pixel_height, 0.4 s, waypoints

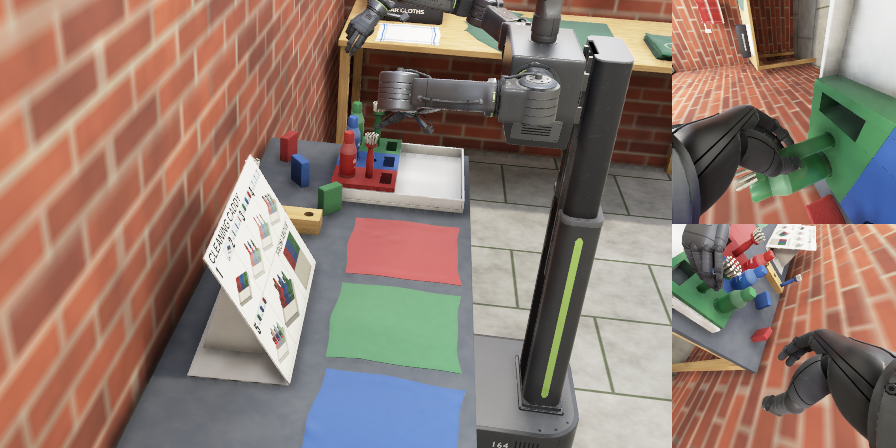R 88 723 2298, -38 91 19, -46 0 -89, 50, tips 12 8 104, 20 70 106, 6 71 105, -8 34 55, -18 32 50. L 163 878 2101, -78 62 10, -16 -4 -99, 14, tips 15 -25 106, 19 -53 106, 3 -52 105, -10 -72 102, -23 -74 91. Base. Camera 996, 2 50 87, 100 -4 0

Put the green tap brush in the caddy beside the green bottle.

R354048272500500500501t500499500i500500500m500501501r500500500l500500500 L378126110500500500486t500489497i499506499m501505499r500500500l500500501 B500500500
